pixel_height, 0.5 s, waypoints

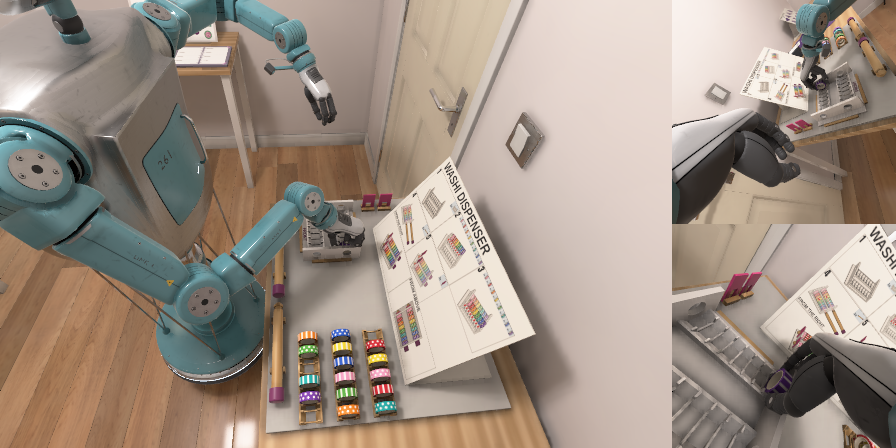R 53 712 501, 1 100 -6, 100 0 10, 22, tips 16 22 124, 15 72 125, 6 45 63. L -19 545 837, 17 99 2, -64 9 76, 16, tips 16 -31 124, 24 -62 125, 6 -62 125. Base. Camera 760, 3 78 63, 100 -4 0

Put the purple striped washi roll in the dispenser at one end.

R346246046499500500510t499492500i500506500m500499504 L322117216499500499501t500500500i501500501m500500500 B500499500
